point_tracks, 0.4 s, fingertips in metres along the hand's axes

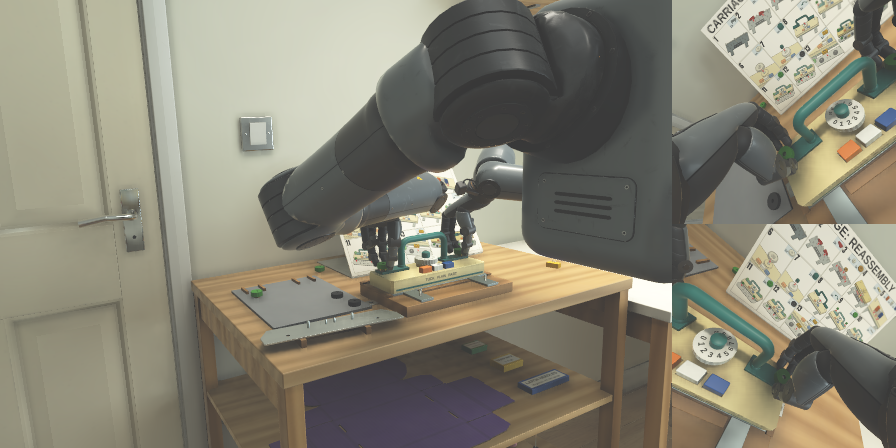R 280 55 1182, 6 98 18, -42 -13 90, 23, tips 16 28 123, 25 68 124, 6 66 124, -13 41 57. L 103 77 1089, 4 98 18, 38 15 -91, 21, tips 18 -27 123, 25 -63 124, 6 -67 124, -13 -42 57. Base. Camera 356, -4 -98 -18
0: (456.6, 194.8, 1.161)
1: (463.8, 248.6, 1.163)
2: (451.9, 245.4, 1.201)
3 thumb: (0.016, 0.028, 0.123)
4 index: (0.025, 0.068, 0.124)
5 middle: (0.006, 0.066, 0.124)
6 ring: (-0.013, 0.041, 0.057)
10: (382.5, 203.0, 1.067)
11: (388.5, 261.7, 1.070)
12: (379.5, 257.4, 1.108)
13 thumb: (0.018, -0.027, 0.123)
14 index: (0.025, -0.063, 0.124)
15 middle: (0.006, -0.067, 0.124)
16 ring: (-0.013, -0.042, 0.057)
base: (0.000, 0.000, 0.000)

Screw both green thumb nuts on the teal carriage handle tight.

0: (457.7, 195.3, 1.160)
1: (464.1, 247.6, 1.177)
2: (452.8, 247.4, 1.185)
3 thumb: (0.018, 0.037, 0.121)
4 index: (0.025, 0.066, 0.124)
5 middle: (0.006, 0.063, 0.123)
6 ring: (-0.013, 0.040, 0.061)
10: (381.4, 203.0, 1.068)
11: (392.1, 259.9, 1.084)
12: (373.0, 258.7, 1.098)
13 thumb: (0.017, -0.026, 0.124)
14 index: (0.025, -0.063, 0.125)
15 middle: (0.006, -0.065, 0.125)
16 ring: (-0.013, -0.041, 0.067)
